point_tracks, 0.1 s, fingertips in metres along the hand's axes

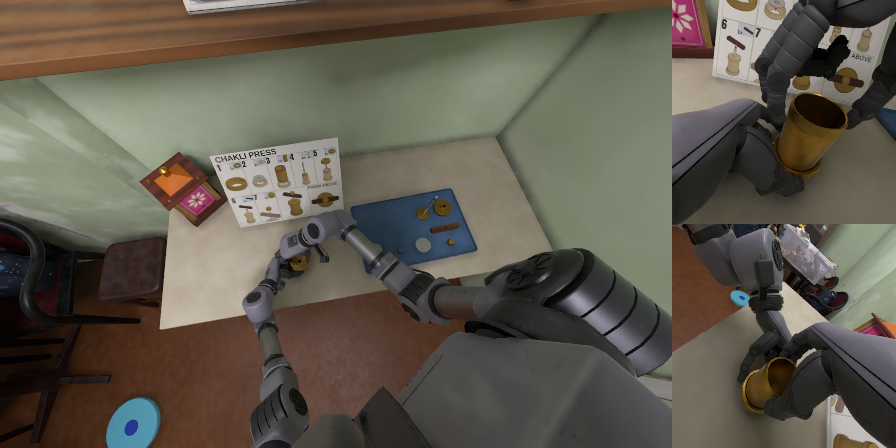R -137 114 840, 0 36 93, -98 20 -7, 61, tips 15 8 124, 24 85 125, 5 85 125, -11 40 66, -27 38 59. L -152 147 910, 65 -3 76, 49 78 -39, 43, tips 15 -8 125, 24 -85 126, 5 -45 63, -12 -43 55, -28 -40 51. Base. Camera 913, 0 -36 -93
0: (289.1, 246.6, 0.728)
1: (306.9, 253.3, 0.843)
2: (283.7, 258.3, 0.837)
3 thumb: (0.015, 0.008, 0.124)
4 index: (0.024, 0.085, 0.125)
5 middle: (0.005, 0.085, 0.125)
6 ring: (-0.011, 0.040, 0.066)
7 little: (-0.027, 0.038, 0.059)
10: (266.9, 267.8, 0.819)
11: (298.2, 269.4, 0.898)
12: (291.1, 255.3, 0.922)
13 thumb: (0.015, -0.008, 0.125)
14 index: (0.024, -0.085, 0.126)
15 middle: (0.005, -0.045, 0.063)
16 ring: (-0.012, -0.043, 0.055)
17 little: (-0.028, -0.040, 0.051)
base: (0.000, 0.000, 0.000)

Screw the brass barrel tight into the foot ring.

0: (289.0, 246.4, 0.728)
1: (304.6, 250.5, 0.846)
2: (285.7, 261.2, 0.833)
3 thumb: (0.015, 0.013, 0.124)
4 index: (0.024, 0.081, 0.125)
5 middle: (0.005, 0.082, 0.125)
10: (266.9, 267.7, 0.819)
11: (297.2, 267.6, 0.901)
12: (291.8, 257.0, 0.919)
13 thumb: (0.020, -0.043, 0.118)
14 index: (0.021, -0.050, 0.118)
15 middle: (0.005, -0.044, 0.063)
17 little: (-0.027, -0.040, 0.051)
